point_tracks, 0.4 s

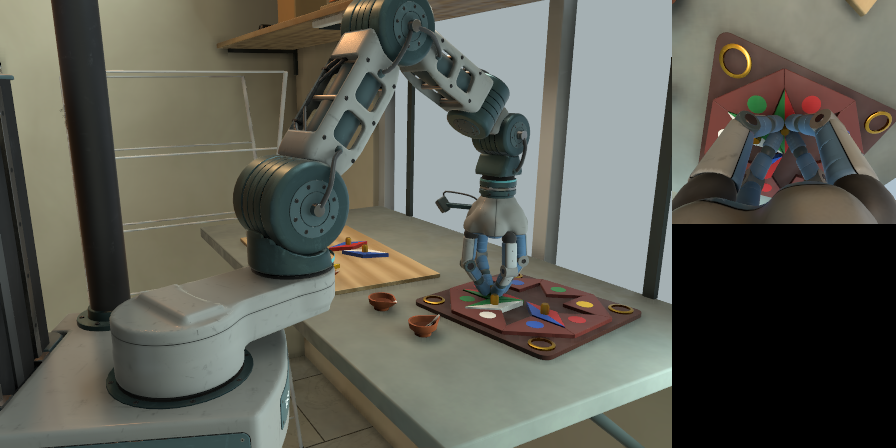R 275 106 960, 2 97 23, 97 -7 21, 11, tips 0 -14 158, 16 0 158, 0 17 158, -15 0 158. Base. Camera 368, -2 -97 -23
0: (495.1, 216.6, 0.932)
1: (483.3, 284.1, 0.956)
2: (499.6, 282.5, 0.963)
3: (0.000, -0.014, 0.158)
4: (0.016, 0.000, 0.158)
5: (0.000, 0.017, 0.158)
6: (-0.015, 0.000, 0.158)
base: (0.000, 0.000, 0.000)

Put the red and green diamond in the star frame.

0: (495.2, 214.7, 0.931)
1: (479.5, 282.7, 0.954)
2: (503.6, 280.3, 0.964)
3: (0.000, -0.023, 0.157)
4: (0.022, 0.000, 0.157)
5: (0.000, 0.022, 0.158)
6: (-0.022, 0.000, 0.157)
